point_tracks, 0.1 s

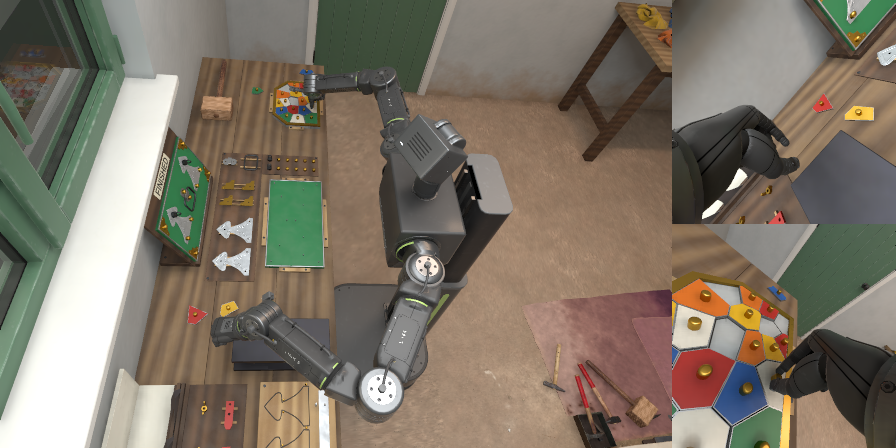R -97 -498 1831, -12 54 83, 24 -80 55, 3, tips 12 27 106, 13 48 107, 5 37 57, -8 35 50, -18 34 46. L -274 285 1126, -11 57 81, 98 18 1, 10, tips 13 -24 105, 13 -56 105, 5 -36 62, -8 -34 56, -18 -33 50. Base. Camera 1251, 11 -57 -81
0: (313.9, 79.6, 1.731)
1: (311.0, 104.8, 1.825)
2: (312.4, 101.3, 1.838)
3: (0.012, 0.027, 0.106)
4: (0.013, 0.048, 0.107)
5: (0.005, 0.037, 0.057)
6: (-0.008, 0.035, 0.050)
7: (-0.018, 0.034, 0.046)
10: (223.2, 315.7, 1.028)
11: (233.4, 335.6, 1.126)
12: (221.9, 333.5, 1.125)
13: (0.013, -0.024, 0.105)
14: (0.013, -0.056, 0.105)
15: (0.005, -0.036, 0.062)
16: (-0.008, -0.034, 0.056)
17: (-0.018, -0.033, 0.050)
base: (0.000, 0.000, 0.000)

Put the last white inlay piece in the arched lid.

0: (313.9, 79.7, 1.732)
1: (310.9, 105.0, 1.826)
2: (312.4, 101.3, 1.839)
3: (0.012, 0.025, 0.105)
4: (0.012, 0.050, 0.107)
5: (0.005, 0.037, 0.056)
6: (-0.008, 0.035, 0.049)
7: (-0.017, 0.034, 0.046)
10: (223.1, 315.7, 1.028)
11: (233.4, 335.5, 1.126)
12: (221.8, 333.5, 1.126)
14: (0.012, -0.055, 0.105)
15: (0.005, -0.037, 0.063)
16: (-0.008, -0.033, 0.056)
